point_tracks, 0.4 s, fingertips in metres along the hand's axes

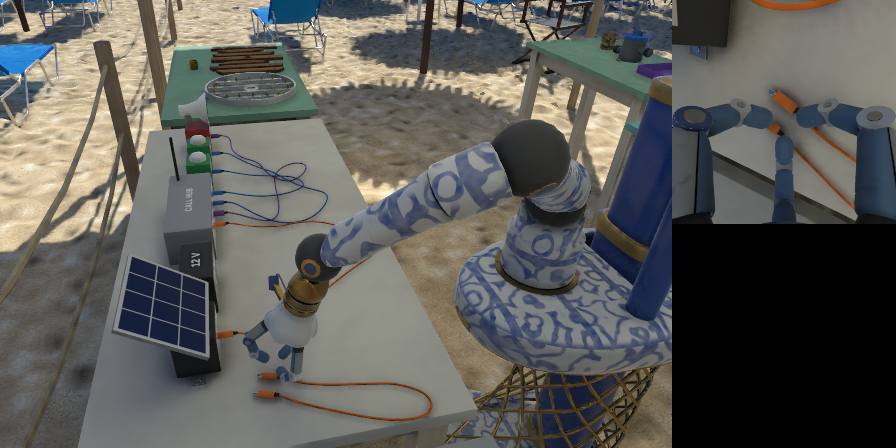R -109 248 888, -33 79 52, 94 29 16, 26, tips 0 -20 132, 18 11 133, -19 11 133. Base. Camera 735, 1 -84 -54
0: (293.5, 316.1, 0.825)
1: (261.4, 359.4, 0.884)
2: (286.3, 365.7, 0.892)
3 thumb: (0.000, -0.020, 0.132)
4 index: (0.018, 0.011, 0.133)
5 middle: (-0.019, 0.011, 0.133)
base: (0.000, 0.000, 0.000)

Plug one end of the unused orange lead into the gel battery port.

0: (292.7, 317.6, 0.827)
1: (260.8, 361.1, 0.885)
2: (286.1, 367.5, 0.893)
3 thumb: (0.000, -0.021, 0.133)
4 index: (0.018, 0.010, 0.133)
5 middle: (-0.018, 0.012, 0.134)
